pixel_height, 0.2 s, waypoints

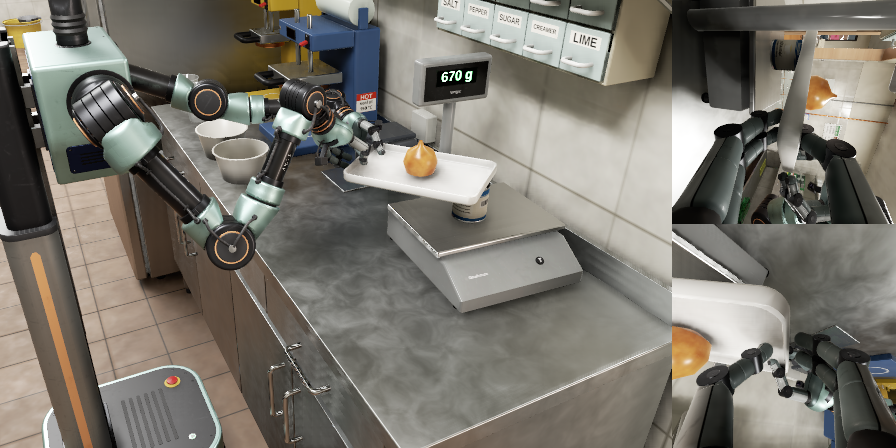R 42 559 1279, 45 76 47, -86 24 45, 24, tips 0 -21 146, 12 20 146, -12 20 146. L 105 575 1356, 48 21 -85, 10 -98 -18, 0, tips 0 7 145, 12 -7 146, -12 -8 147. Camera 761, 0 49 87, 100 0 0

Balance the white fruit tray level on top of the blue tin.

R353160200502500497501t500500500i500500500m500499500 L379152187500500500500t500477487i500520489m500523487
